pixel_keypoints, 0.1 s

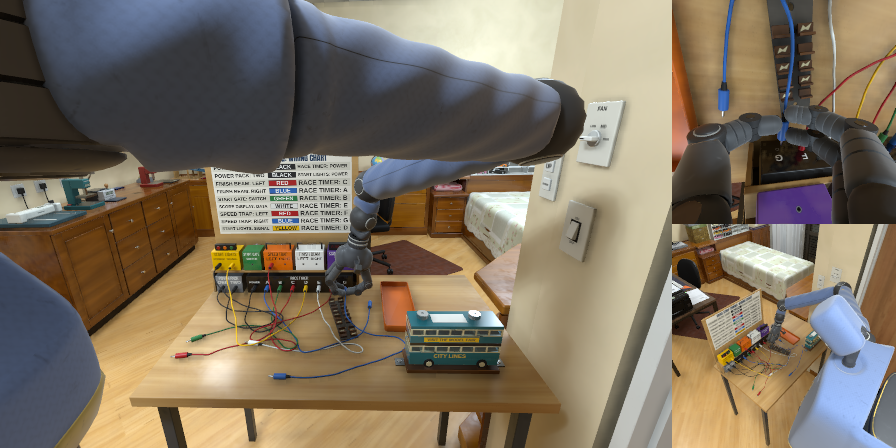R 29 217 980, -18 89 42, -98 -16 -9, 2, tips 0 -14 159, 15 10 159, -15 13 161. Base. Camera 556, -2 -95 -31

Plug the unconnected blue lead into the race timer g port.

R515558510510605509506604510t500513492i500491495m500488494 B500500500
